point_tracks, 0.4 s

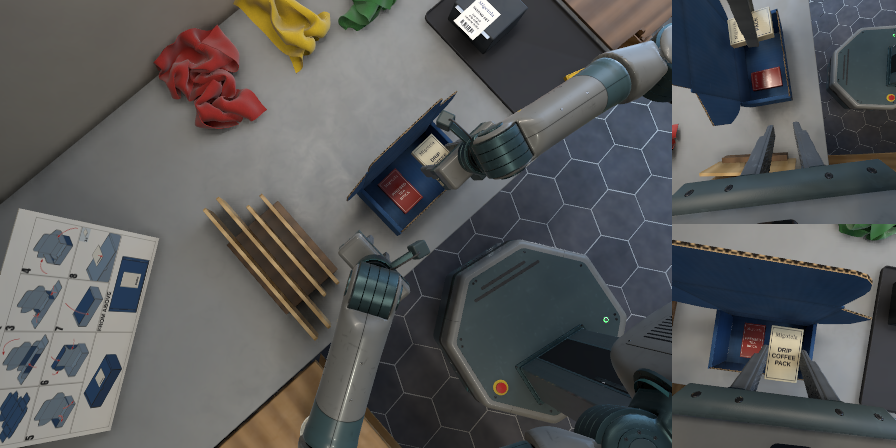R 210 -129 1002, -16 -7 98, 73 -68 7, 56. L 77 51 963, 9 -17 98, 68 73 7, 34. Base. Camera 1858, 0 -10 -99
0: (462.7, 155.7, 0.884)
1: (424.8, 171.9, 1.000)
2: (451.4, 146.8, 1.005)
10: (373.6, 264.9, 0.846)
11: (383.9, 259.2, 0.965)
12: (365.2, 238.9, 0.961)
base: (0.000, 0.000, 0.000)

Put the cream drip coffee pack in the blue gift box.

0: (460.6, 157.1, 0.885)
1: (425.0, 170.7, 1.000)
2: (446.3, 150.5, 1.005)
10: (374.2, 264.5, 0.845)
11: (384.5, 258.8, 0.965)
12: (365.8, 238.5, 0.961)
